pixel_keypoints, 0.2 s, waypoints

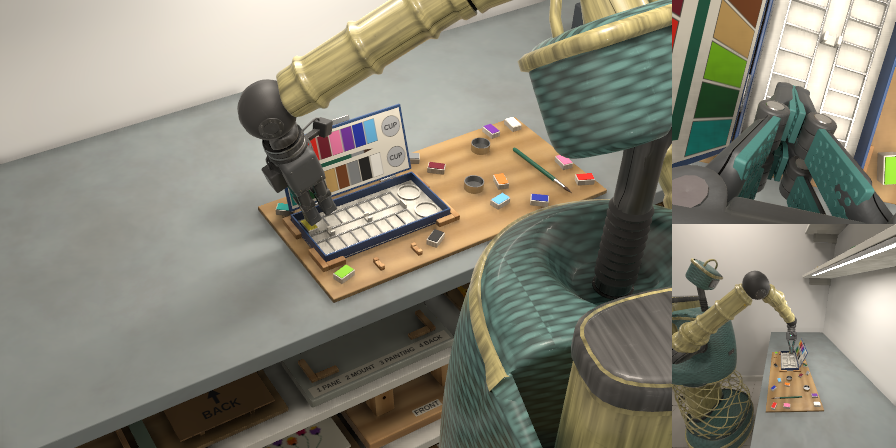R -28 -25 1611, 30 61 73, 49 56 -67, 0. Camera 1827, -1 -77 -64

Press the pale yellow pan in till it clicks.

R458412506480479505486489505
